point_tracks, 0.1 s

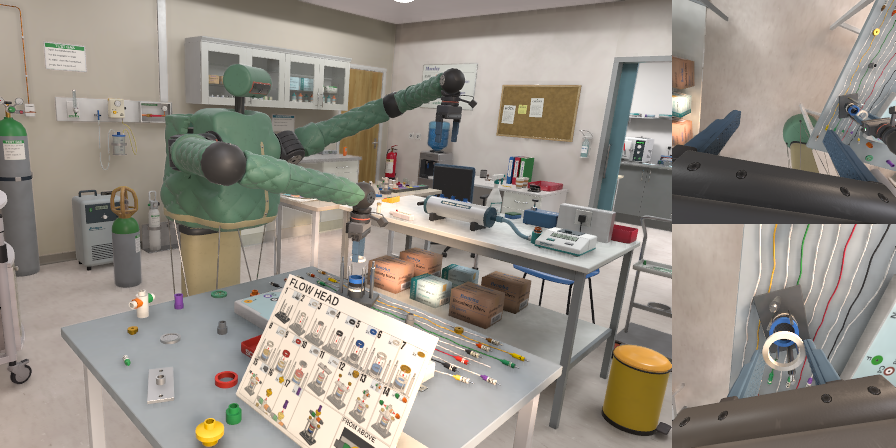R 74 108 1645, -5 97 23, -33 20 -92, 52. L 411 -316 1812, -5 97 23, -66 14 -74, 110. Base. Camera 642, 5 -97 -23
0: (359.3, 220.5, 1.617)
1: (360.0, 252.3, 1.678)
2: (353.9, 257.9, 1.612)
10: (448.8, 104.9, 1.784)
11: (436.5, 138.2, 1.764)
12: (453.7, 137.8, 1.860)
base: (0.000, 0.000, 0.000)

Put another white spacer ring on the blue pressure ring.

0: (359.0, 225.9, 1.621)
1: (359.6, 257.7, 1.679)
2: (354.0, 263.0, 1.619)
10: (448.8, 104.8, 1.783)
11: (436.5, 138.2, 1.763)
12: (453.7, 137.7, 1.859)
